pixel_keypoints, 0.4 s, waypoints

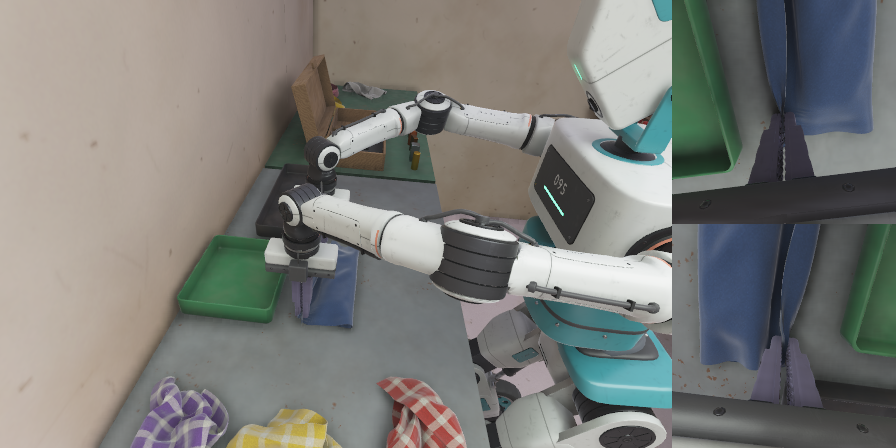R -41 62 949, -4 81 58, -99 -10 6, 7. L -69 178 785, -4 81 58, 99 10 -7, 4. Base. Camera 624, 4 -81 -58

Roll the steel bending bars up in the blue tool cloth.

R489457475491519477483518477 L472540467476609471468607470 B500500500
